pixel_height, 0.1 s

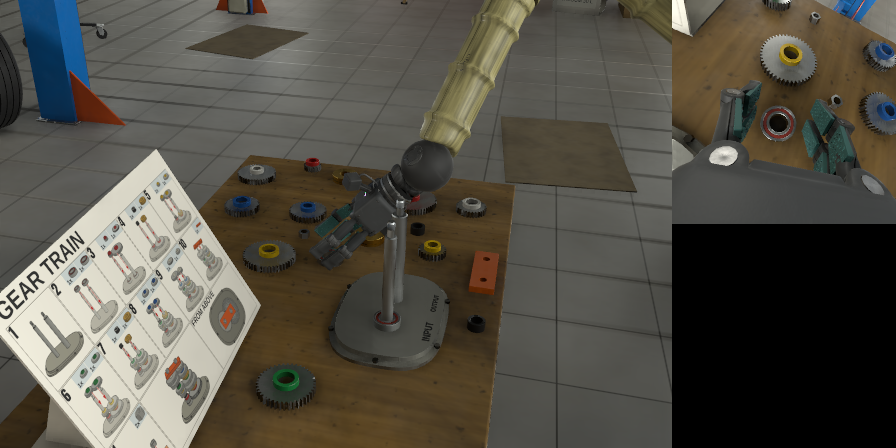R -11 656 1121, -72 69 6, 9 1 100, 66. Base. Camera 688, 0 48 88, 100 -1 0

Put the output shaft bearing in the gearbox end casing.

R327243033500500500469 B500500500
